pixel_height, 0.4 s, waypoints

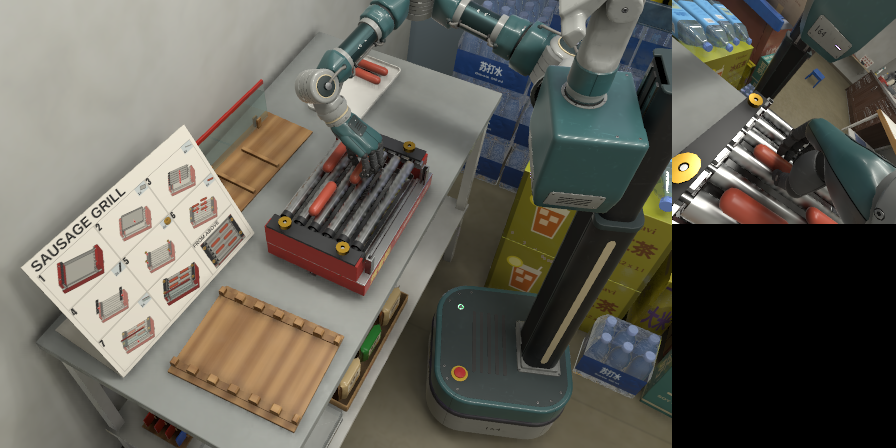R 69 1070 1000, 0 100 1, 91 1 -41, 20, tips 14 29 124, 21 64 125, 4 64 125, -13 61 122, -27 62 110. Base. Camera 1196, 1 79 61, 100 -1 0

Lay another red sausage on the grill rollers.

R362162126500500500510t500496500i500505500m500507500r500509500l500510500 B500500500
